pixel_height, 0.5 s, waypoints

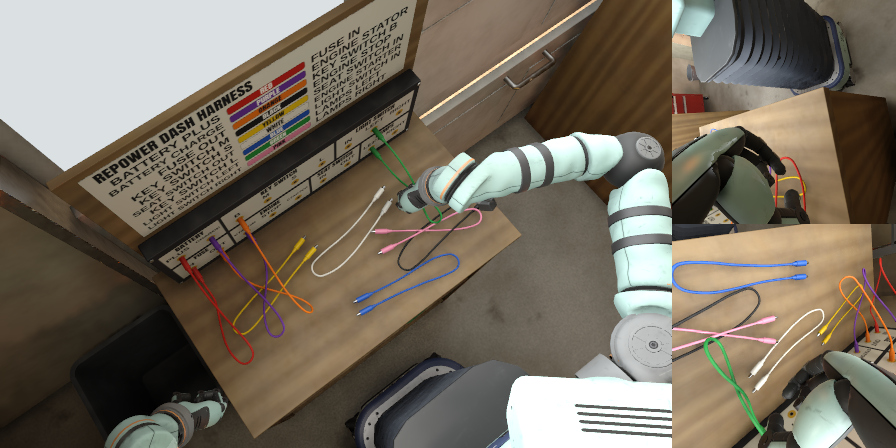R 149 933 378, 12 72 69, -72 54 -44, 11, tips 15 23 90, 14 56 92, 5 37 62. L -236 930 3, -38 80 47, -91 -42 -2, 10, tips 14 -23 90, 14 -56 91, 5 -36 63. Base. Camera 1075, 0 95 31, 100 0 0

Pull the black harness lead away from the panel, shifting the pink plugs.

R454199093484549529501t500500500i500500500m500500500 L196392144t500500500i499500500m500500500 B500500500
